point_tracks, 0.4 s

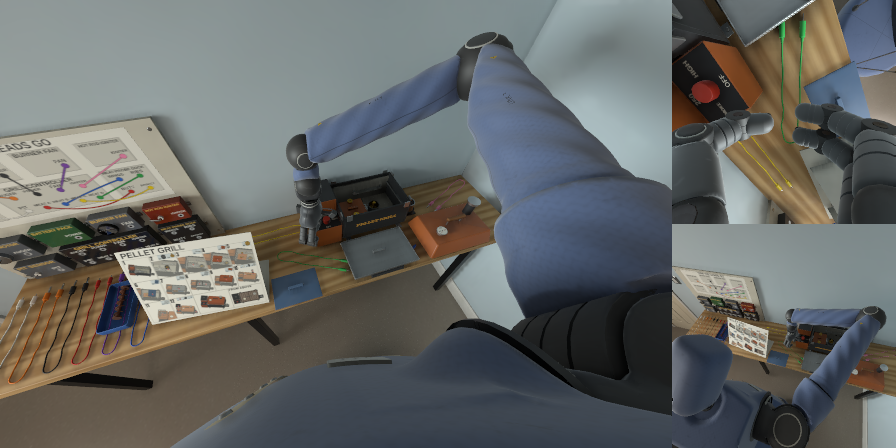R -83 40 858, -1 60 80, -25 78 -58, 22, tips 0 -23 158, 15 21 160, -15 21 160. Base. Head -14 52. Camera 852, 0 -62 -79
0: (310.7, 213.7, 0.762)
1: (314.8, 229.3, 0.870)
2: (311.5, 238.2, 0.846)
3: (0.000, -0.023, 0.158)
4: (0.015, 0.021, 0.160)
5: (-0.015, 0.021, 0.160)
base: (0.000, 0.000, 0.000)
head: (-0.251, 0.901)

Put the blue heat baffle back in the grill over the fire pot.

0: (303.7, 224.9, 0.749)
1: (307.9, 239.4, 0.858)
2: (306.0, 249.3, 0.831)
3: (0.000, -0.024, 0.159)
4: (0.015, 0.022, 0.160)
5: (-0.015, 0.022, 0.160)
